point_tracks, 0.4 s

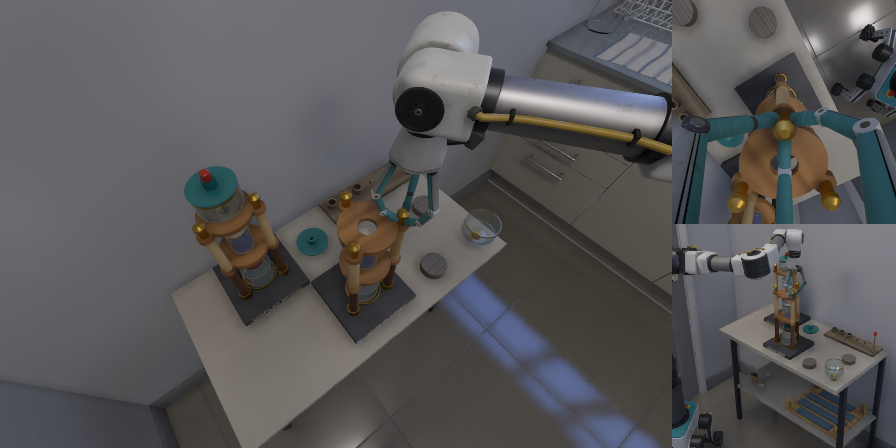R 124 -15 598, 3 59 81, -40 75 -53, 12, tips 0 -12 198, 10 7 198, -11 7 198. Base. Camera 835, -4 -56 -83
0: (412.7, 168.3, 0.500)
1: (404.5, 208.8, 0.606)
2: (399.4, 221.5, 0.589)
3: (0.000, -0.012, 0.198)
4: (0.010, 0.007, 0.198)
5: (-0.011, 0.007, 0.198)
base: (0.000, 0.000, 0.000)

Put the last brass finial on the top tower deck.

0: (412.8, 168.7, 0.500)
1: (404.9, 208.2, 0.607)
2: (399.1, 222.9, 0.588)
3: (0.000, -0.015, 0.198)
4: (0.012, 0.008, 0.198)
5: (-0.014, 0.009, 0.198)
